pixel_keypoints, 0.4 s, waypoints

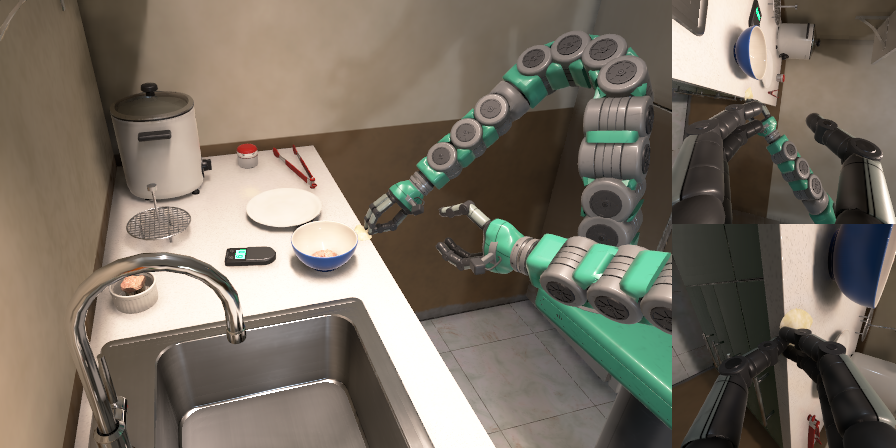R 91 10 1308, -72 67 19, -64 -53 -55, 0, tips 0 -5 146, 12 2 147, -12 5 148. L 204 10 961, -65 -25 72, -11 -90 -42, 48, tips 0 33 146, 12 -32 147, -12 -32 147. Camera 718, 1 -85 -53

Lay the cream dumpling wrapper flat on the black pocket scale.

R570450494537502494532495494t500507497i500495498m500494497 L667535500609480499610533501t500500500i500500500m500500500
